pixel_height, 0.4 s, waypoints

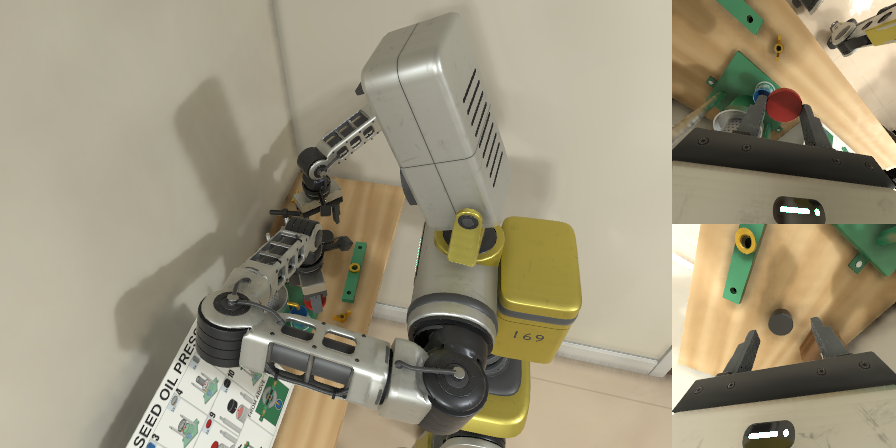R -104 946 868, 0 100 0, -88 0 -48, 72. L -111 891 605, 0 100 0, 24 0 -97, 48. Base. Camera 1049, -5 74 68, 100 7 0

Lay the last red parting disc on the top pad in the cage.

R323226068500500500500 L290273210500500500492 B500500500
